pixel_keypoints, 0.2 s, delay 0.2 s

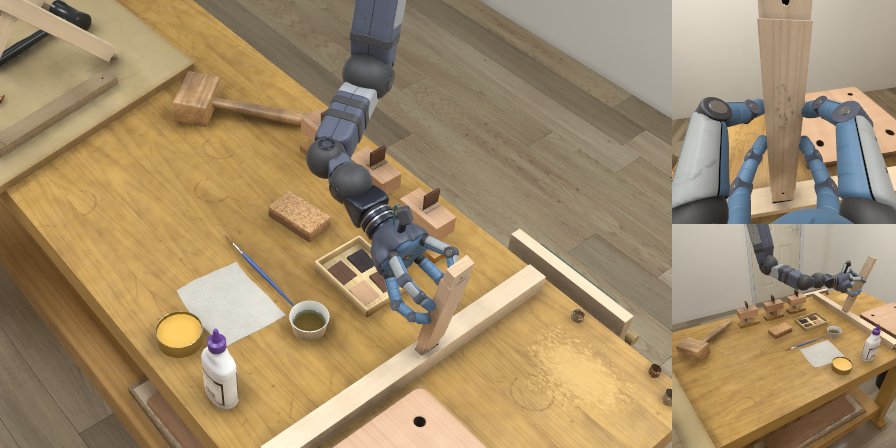R 160 120 1463, 54 74 -40, -64 67 37, 56, tips 0 -37 146, 34 2 146, 1 35 146, -36 -2 146. Base. Camera 1322, 3 -70 -71

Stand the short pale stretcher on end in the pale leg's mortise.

R555526508613587506586627500t500510497i485489494m490485495r515511495 B500500500
